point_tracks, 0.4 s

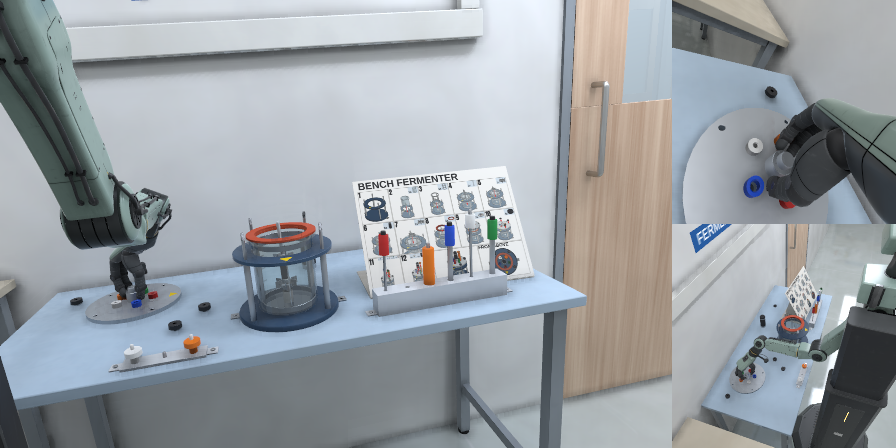R -530 175 1138, 8 97 24, -82 -7 56, 39, tips 19 27 148, 31 85 150, 8 86 150, -13 48 80. Base. Camera 439, -8 -97 -24
0: (123.2, 246.2, 1.109)
1: (138.8, 291.7, 1.121)
2: (126.1, 288.2, 1.155)
3: (0.019, 0.027, 0.148)
4: (0.031, 0.085, 0.150)
5: (0.008, 0.086, 0.150)
6: (-0.013, 0.048, 0.080)
base: (0.000, 0.000, 0.000)

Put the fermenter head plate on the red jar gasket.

0: (123.6, 248.6, 1.110)
1: (139.0, 294.0, 1.123)
2: (126.9, 290.5, 1.155)
3: (0.019, 0.030, 0.148)
4: (0.030, 0.083, 0.150)
5: (0.008, 0.083, 0.150)
